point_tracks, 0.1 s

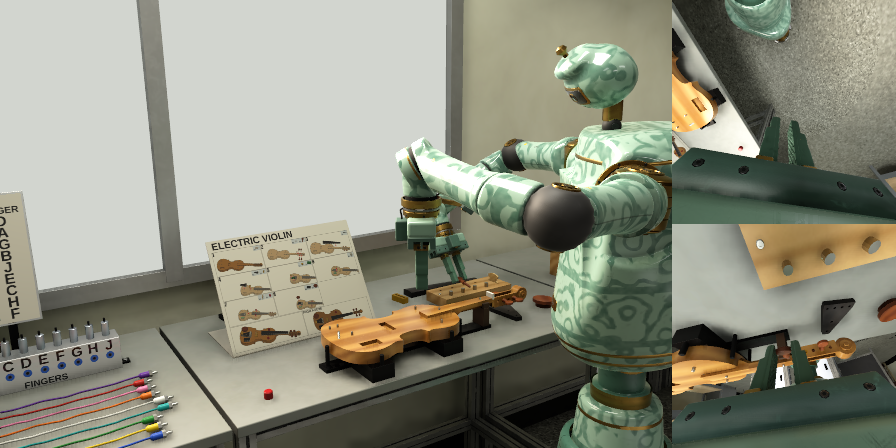R 344 150 1812, 30 91 -28, 87 -15 46, 20. L 153 101 1153, 4 97 23, -12 23 -96, 13. Base. Camera 684, -3 -97 -23
0: (442.8, 237.1, 1.846)
1: (452.0, 277.7, 1.803)
2: (463.3, 275.0, 1.822)
10: (420.3, 214.0, 1.125)
11: (420.9, 282.5, 1.137)
12: (420.8, 276.6, 1.169)
base: (0.000, 0.000, 0.000)

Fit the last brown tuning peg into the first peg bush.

0: (451.7, 247.6, 1.860)
1: (467.8, 284.7, 1.805)
2: (473.3, 283.3, 1.815)
10: (420.2, 214.0, 1.125)
11: (420.8, 282.6, 1.137)
12: (420.7, 276.7, 1.168)
